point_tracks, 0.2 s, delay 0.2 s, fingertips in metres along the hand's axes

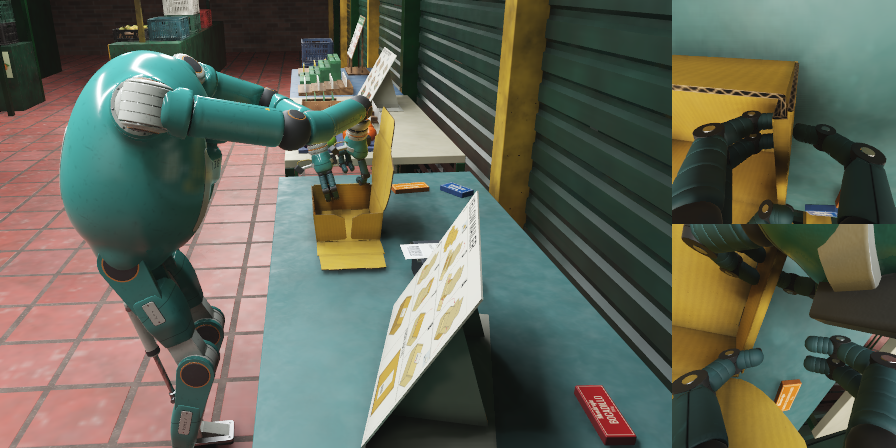R 52 -141 1781, -4 74 67, -50 -60 62, 40, tips 0 -29 129, 12 28 130, -12 27 130. L -7 -70 1764, 28 93 24, -2 -24 97, 8, tips 0 17 130, 12 -8 131, -12 -8 131. Base. Camera 1410, -1 -93 -37
0: (355.2, 142.4, 1.700)
1: (357.7, 181.4, 1.762)
2: (347.3, 170.3, 1.800)
3 thumb: (0.000, -0.029, 0.129)
4 index: (0.012, 0.028, 0.130)
5 middle: (-0.012, 0.027, 0.130)
10: (321.0, 160.2, 1.735)
11: (332.5, 198.1, 1.777)
12: (332.7, 200.1, 1.750)
13 thumb: (0.000, 0.017, 0.130)
14 index: (0.012, -0.008, 0.131)
15 middle: (-0.012, -0.008, 0.131)
base: (0.000, 0.000, 0.000)

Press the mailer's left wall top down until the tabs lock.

0: (356.3, 149.5, 1.705)
1: (358.4, 188.9, 1.766)
2: (346.4, 174.9, 1.809)
3 thumb: (0.000, -0.040, 0.135)
5 middle: (-0.012, 0.028, 0.131)
10: (322.2, 160.6, 1.736)
11: (333.3, 198.8, 1.775)
12: (333.4, 200.3, 1.756)
13 thumb: (0.000, -0.001, 0.118)
14 index: (0.012, 0.005, 0.121)
15 middle: (-0.012, 0.005, 0.122)
